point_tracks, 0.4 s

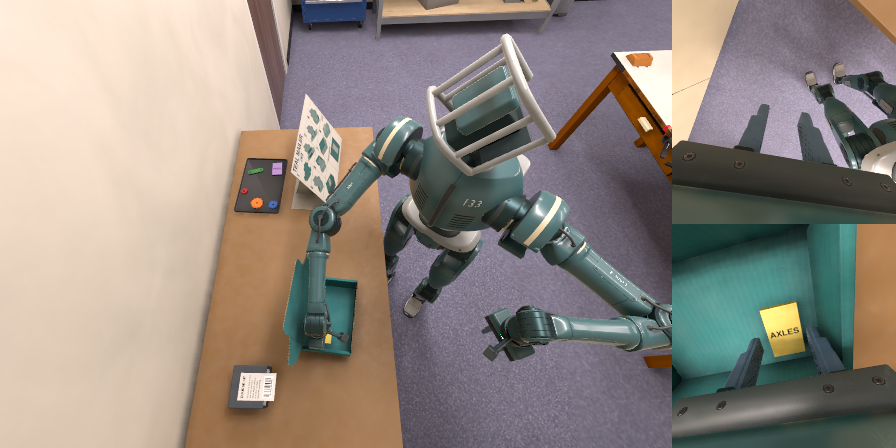R -53 383 1038, 2 47 88, -12 88 -47, 54. L 425 314 815, 3 47 88, -34 -83 45, 36. Base. Camera 1135, -3 -47 -88
0: (317.2, 327.8, 0.932)
1: (321.3, 322.4, 1.055)
2: (318.3, 344.8, 1.020)
10: (512.8, 331.6, 0.709)
11: (485.0, 327.9, 0.828)
12: (496.8, 348.5, 0.803)
base: (0.000, 0.000, 0.000)

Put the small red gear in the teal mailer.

0: (313.1, 320.7, 0.822)
1: (318.2, 315.7, 0.945)
2: (314.8, 340.5, 0.911)
10: (512.9, 331.5, 0.709)
11: (485.1, 327.8, 0.828)
12: (496.9, 348.4, 0.803)
